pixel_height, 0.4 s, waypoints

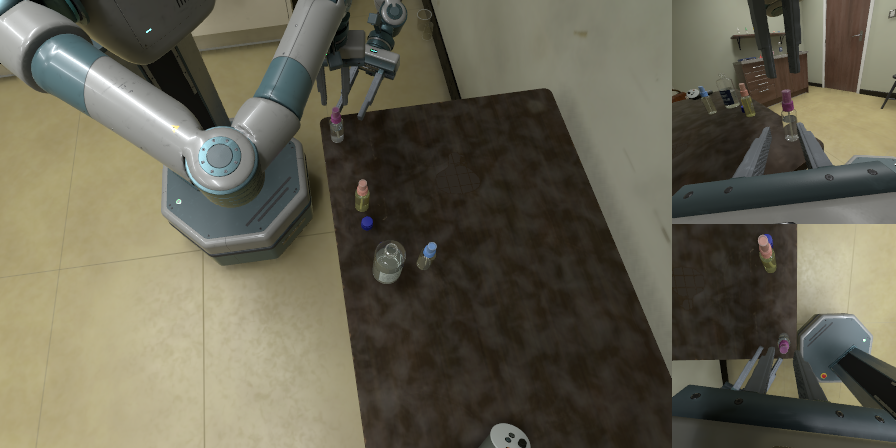R -34 748 618, 0 100 0, -100 0 4, 35. L 1 848 660, -41 26 -88, -91 0 42, 47. Camera 903, -4 92 39, 100 4 0

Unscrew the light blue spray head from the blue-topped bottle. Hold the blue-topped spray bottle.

R345107175500500501500 L373134062500485499500
